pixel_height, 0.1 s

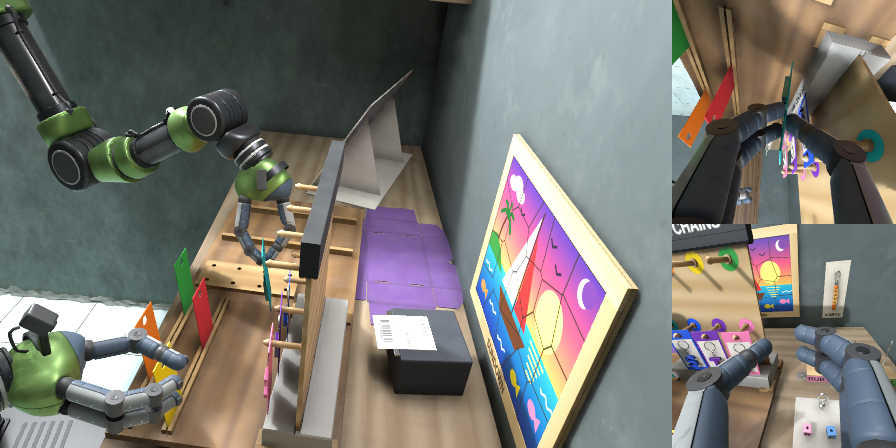R -135 413 373, 99 9 10, 10 0 -99, 22, tips 0 -20 145, 12 19 147, -12 19 146. L -73 464 682, 9 86 -50, 100 -7 6, 0, tips 0 8 145, 12 -6 147, -12 -6 147. Base. Camera 614, 5 50 86, 100 -9 0

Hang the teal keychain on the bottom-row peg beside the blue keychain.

R168377201500500500499t500500500i500500500m500500500 L285254147500498500500t500495498i500505498m500505498 B500500500
